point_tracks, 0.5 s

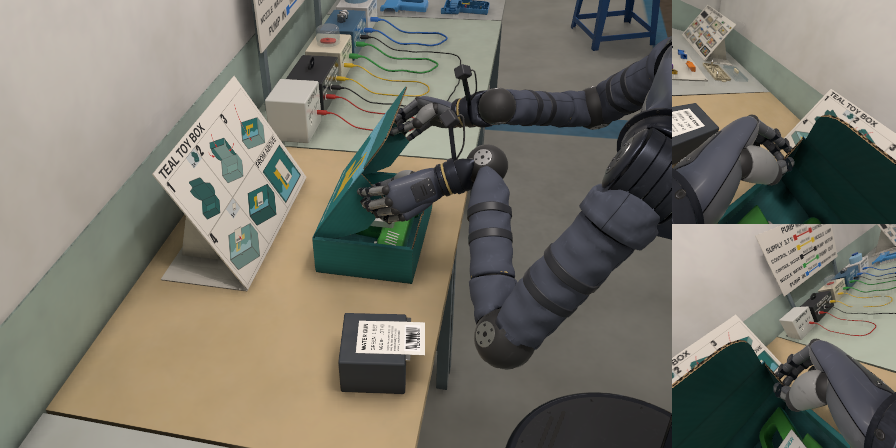R 123 -199 1544, -84 53 13, -25 -58 78, 2, tips 16 40 123, 22 59 127, 4 56 127, -12 48 121, -27 50 109. L 64 -61 1363, -63 3 78, 68 -46 57, 2, tips 17 -43 123, 23 -61 127, 3 -57 126, -12 -50 121, -28 -53 109. Base. Camera 966, -6 -80 -59
0: (441.9, 97.5, 1.529)
1: (394.8, 131.2, 1.536)
2: (391.6, 126.3, 1.553)
3: (0.016, 0.040, 0.123)
4: (0.022, 0.059, 0.127)
5: (0.004, 0.056, 0.127)
6: (-0.012, 0.048, 0.121)
7: (-0.027, 0.050, 0.109)
10: (415.3, 185.9, 1.270)
11: (373.2, 188.0, 1.369)
12: (365.6, 193.0, 1.357)
13: (0.017, -0.043, 0.123)
14: (0.023, -0.061, 0.127)
15: (0.003, -0.057, 0.126)
16: (-0.012, -0.050, 0.121)
17: (-0.028, -0.053, 0.109)
base: (0.000, 0.000, 0.000)

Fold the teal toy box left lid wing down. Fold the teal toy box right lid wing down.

0: (454.7, 122.4, 1.559)
1: (408.5, 154.9, 1.559)
2: (404.4, 149.2, 1.578)
3: (0.017, 0.038, 0.124)
4: (0.023, 0.061, 0.127)
5: (0.004, 0.058, 0.127)
6: (-0.012, 0.050, 0.121)
7: (-0.027, 0.052, 0.109)
10: (431.1, 215.8, 1.295)
11: (388.9, 212.7, 1.394)
12: (381.9, 217.5, 1.384)
13: (0.017, -0.056, 0.118)
14: (0.020, -0.045, 0.122)
15: (0.005, -0.049, 0.123)
16: (-0.012, -0.048, 0.120)
17: (-0.027, -0.053, 0.109)
